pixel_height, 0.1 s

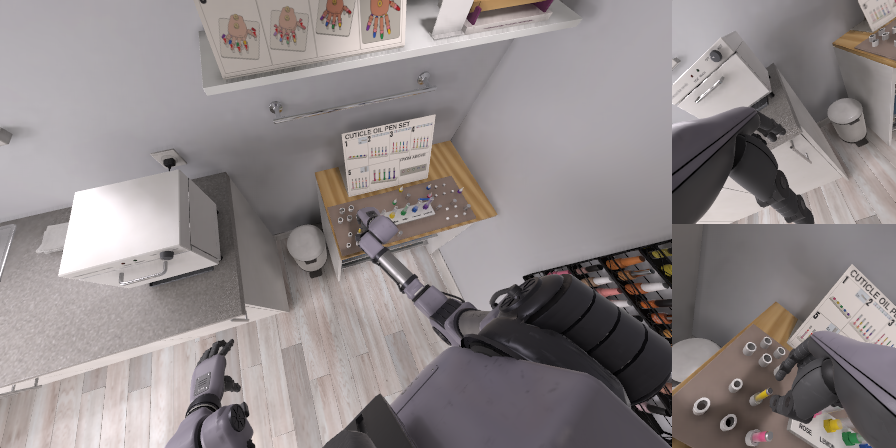R 111 863 369, 1 100 1, -28 0 96, 10, tips 15 29 124, 22 64 126, 5 43 74, -11 40 66, -27 38 60. L -290 730 -113, 0 100 0, 41 0 -91, 96, tips 15 12 123, 26 -105 124, 5 -106 125, -16 -106 122, -40 -102 103. Base. Camera 960, 0 92 40, 100 0 0

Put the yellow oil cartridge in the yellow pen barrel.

R361225094500501501500t500499500i500501500r500500500l500500500 L231364230500500500500t500500500
